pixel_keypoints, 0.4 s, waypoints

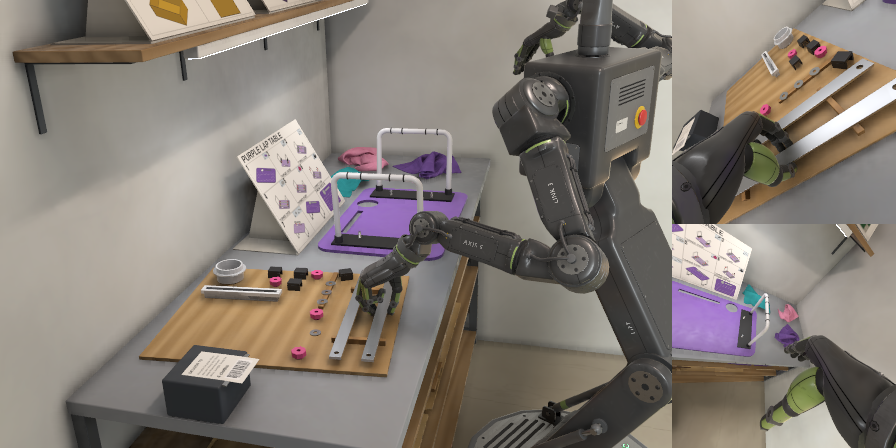R 550 -419 1915, 5 93 36, -70 -23 67, 96, tips 15 -12 123, 21 106 124, 4 106 125, -13 107 122, -28 104 102. L 96 179 1481, 5 93 37, 98 3 -20, 22, tips 15 -27 125, 24 -64 126, 7 -64 126, -10 -40 66, -21 -39 60. Base. Camera 742, -5 -93 -36

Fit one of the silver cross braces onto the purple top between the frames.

R700205500 L542547500549624501538623499t502475492i498512496m499512495r500500495l501500497 B500500500
